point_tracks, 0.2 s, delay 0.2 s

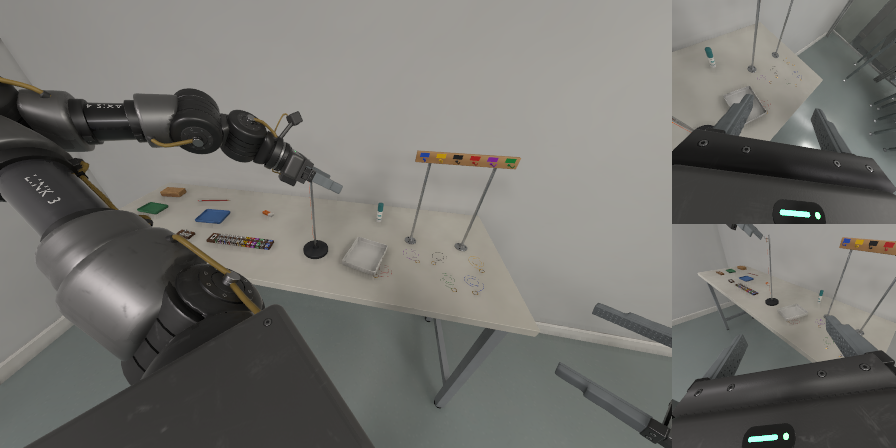R 349 163 309, -53 -30 79, 78 -54 31, 110. L -14 -101 540, 81 33 49, 33 44 -84, 82. Camera 617, 0 -81 -59
0: (766.6, 431.2, 0.214)
1: (566.2, 376.6, 0.289)
2: (606.6, 309.7, 0.330)
10: (283.4, 157.5, 0.482)
11: (336.2, 187.4, 0.498)
12: (323.1, 175.6, 0.583)

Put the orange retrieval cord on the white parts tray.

0: (768.2, 432.4, 0.213)
1: (566.9, 377.3, 0.288)
2: (607.3, 310.1, 0.329)
10: (272.8, 148.7, 0.467)
11: (324.0, 173.6, 0.524)
12: (309.1, 167.2, 0.574)
